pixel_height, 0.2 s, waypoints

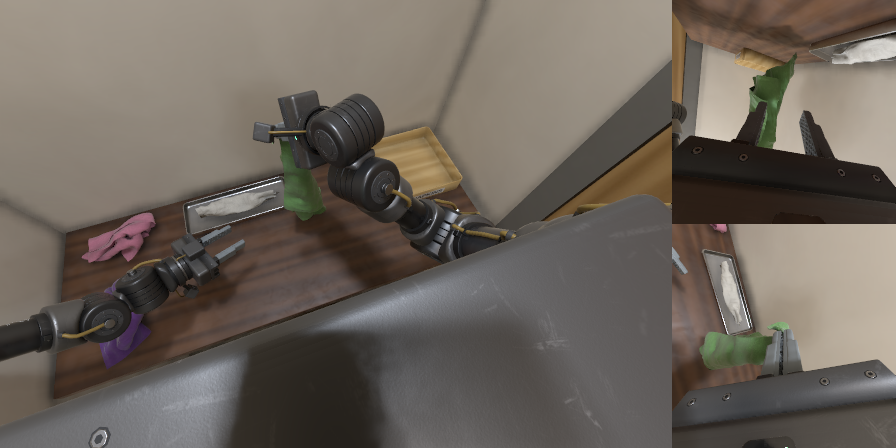R -102 406 404, -56 58 59, -20 -78 59, 2. L -249 649 298, 67 30 69, -72 1 69, 45. Base. Camera 818, 0 89 46, 100 0 0

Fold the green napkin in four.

R280130412500500500501
